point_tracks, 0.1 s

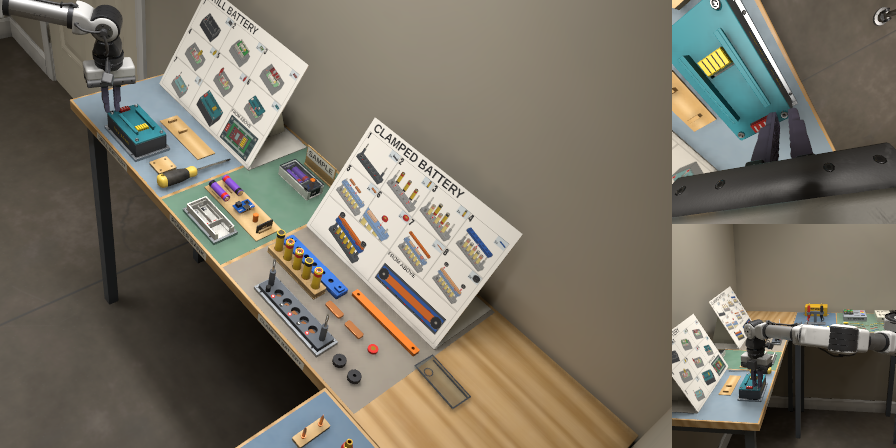R -553 -291 1668, -17 71 69, -89 18 -41, 13. Base. Camera 1111, 17 -70 -69
0: (107.9, 62.7, 1.585)
1: (117.6, 104.2, 1.675)
2: (104.0, 105.7, 1.661)
base: (0.000, 0.000, 0.000)

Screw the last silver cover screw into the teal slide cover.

0: (108.0, 65.8, 1.590)
1: (117.4, 106.5, 1.681)
2: (104.4, 109.1, 1.665)
